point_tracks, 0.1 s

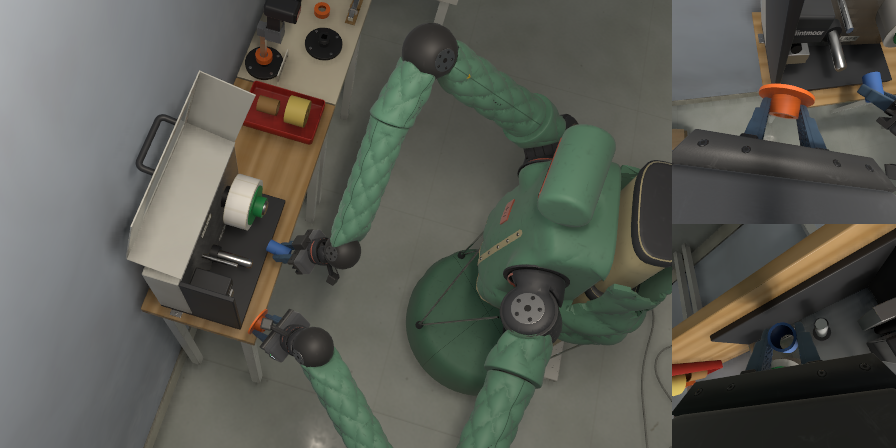R -139 73 1796, -75 4 66, -43 73 -53, 31. L -170 243 1654, -59 -10 80, 59 -74 34, 37. Base. Camera 1768, 6 -37 -93
0: (314.8, 250.5, 1.716)
1: (285.6, 244.0, 1.809)
2: (276.2, 258.7, 1.782)
10: (290.2, 337.0, 1.558)
11: (270.6, 316.0, 1.664)
12: (255.7, 334.8, 1.645)
base: (0.000, 0.000, 0.000)

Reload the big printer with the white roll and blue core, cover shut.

0: (308.5, 263.2, 1.711)
1: (277.7, 255.7, 1.800)
2: (271.1, 271.1, 1.780)
10: (290.3, 336.8, 1.558)
11: (269.3, 317.5, 1.662)
12: (257.1, 332.9, 1.646)
